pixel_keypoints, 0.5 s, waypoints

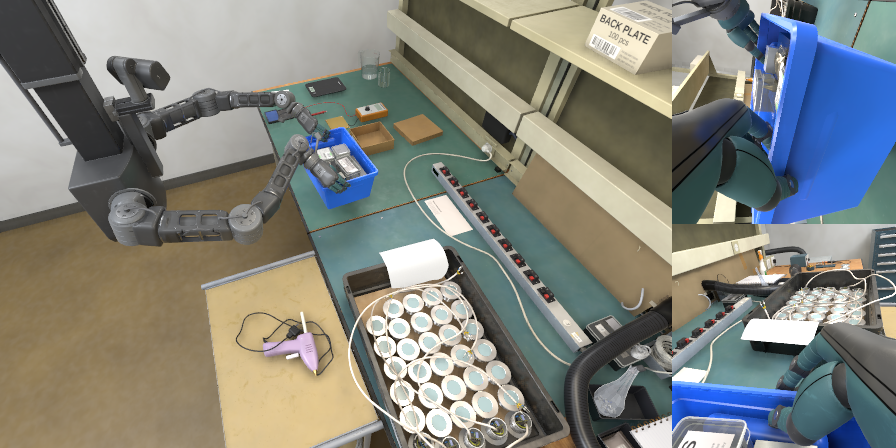R 37 -147 1342, 68 34 65, 34 65 -68, 1, tips 16 37 123, 20 56 126, 4 48 122, -12 50 122. L -50 -374 1556, 73 36 57, -28 -61 74, 4, tips 17 -45 123, 20 -71 124, 4 -56 125, -12 -56 120. Base. Camera 1921, -5 -66 -75

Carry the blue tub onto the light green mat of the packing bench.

R485426560507446552508447557t503542475i498462475m502489493r500500500 L471357550491377544491379550t498460472i501524492m502523485r501505498 B500500500
